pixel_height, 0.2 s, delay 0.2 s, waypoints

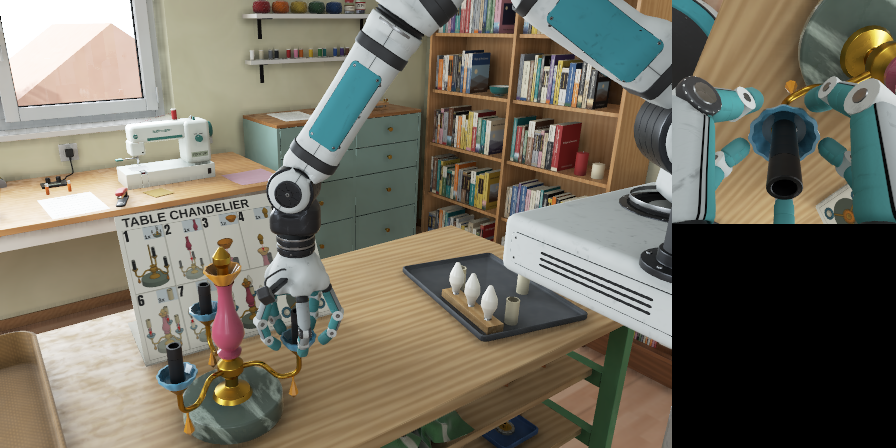R -64 480 790, 0 100 -1, -22 0 97, 64, tips 0 -40 146, 38 -12 146, 23 32 146, -23 33 146, -38 -12 146. Base. Camera 628, 0 34 94, 100 1 0

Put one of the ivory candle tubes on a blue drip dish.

R297326163500500500501t500500500i500500500m500501500r500500500l500500500 B501500500
